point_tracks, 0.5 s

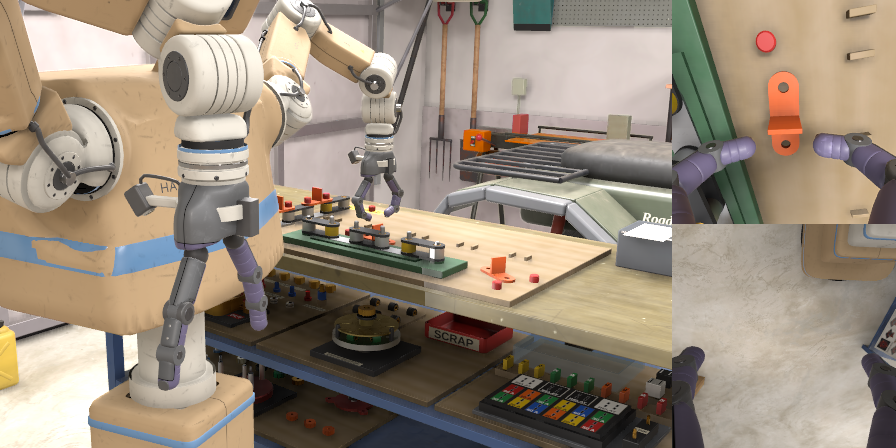R -106 105 750, -1 97 24, 41 -21 89, 126, tips 0 -74 146, 0 74 147. L 88 -10 1767, -1 97 24, 72 -16 67, 42, tips 0 30 130, 0 -29 131. Base. Camera 469, 1 -97 -24
0: (213.5, 209.5, 0.721)
1: (168.8, 370.7, 0.685)
2: (257.3, 315.2, 0.815)
3: (0.000, -0.074, 0.146)
4: (0.000, 0.074, 0.147)
10: (377.8, 162.1, 1.739)
11: (386.8, 216.1, 1.788)
12: (366.5, 220.8, 1.746)
13: (0.000, 0.030, 0.130)
14: (0.000, -0.029, 0.131)
base: (0.000, 0.000, 0.000)

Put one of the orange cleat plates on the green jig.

10: (377.4, 173.6, 1.744)
11: (384.7, 227.5, 1.790)
12: (368.0, 231.6, 1.755)
13: (0.000, 0.023, 0.130)
14: (0.000, -0.024, 0.131)
